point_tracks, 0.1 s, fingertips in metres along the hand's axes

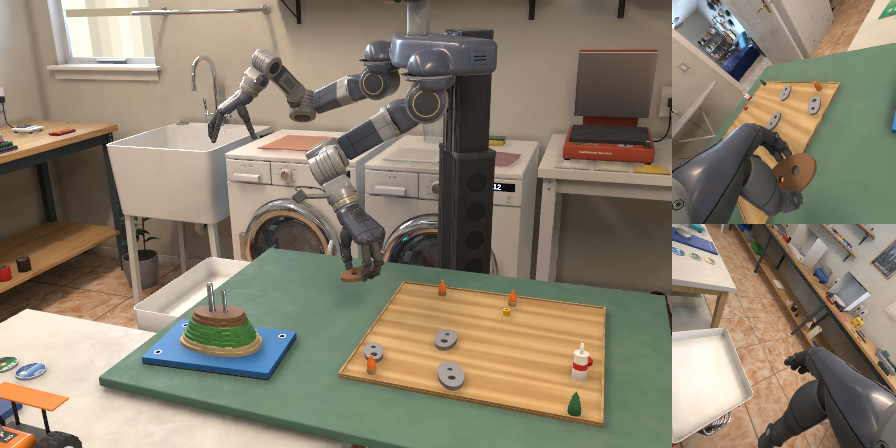R -301 -255 1922, 3 94 33, -98 10 -19, 96, tips 15 -12 123, 21 106 124, 4 106 125, -13 107 122, -28 104 102. L 53 100 1399, 5 94 34, -63 -23 74, 46, tips 14 -9 124, 24 -69 126, 6 -71 125, -10 -40 57, -21 -40 52. Base. Camera 657, -3 -94 -33
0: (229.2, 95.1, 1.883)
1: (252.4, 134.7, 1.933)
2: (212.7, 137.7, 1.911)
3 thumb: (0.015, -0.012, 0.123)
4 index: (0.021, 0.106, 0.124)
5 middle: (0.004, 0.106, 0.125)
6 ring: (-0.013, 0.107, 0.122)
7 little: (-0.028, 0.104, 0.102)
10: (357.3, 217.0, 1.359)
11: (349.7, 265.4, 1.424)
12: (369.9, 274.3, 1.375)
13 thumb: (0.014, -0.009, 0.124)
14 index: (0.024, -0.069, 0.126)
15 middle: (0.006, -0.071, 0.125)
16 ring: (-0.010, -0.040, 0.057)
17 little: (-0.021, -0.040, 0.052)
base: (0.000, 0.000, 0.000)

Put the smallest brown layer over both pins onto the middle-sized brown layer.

0: (229.3, 95.1, 1.883)
1: (252.5, 134.7, 1.934)
2: (212.8, 137.7, 1.912)
10: (331.5, 214.1, 1.329)
11: (328.7, 264.5, 1.390)
12: (340.4, 272.5, 1.347)
13 thumb: (0.016, -0.026, 0.123)
14 index: (0.023, -0.059, 0.124)
15 middle: (0.006, -0.065, 0.124)
16 ring: (-0.010, -0.041, 0.056)
17 little: (-0.021, -0.041, 0.052)
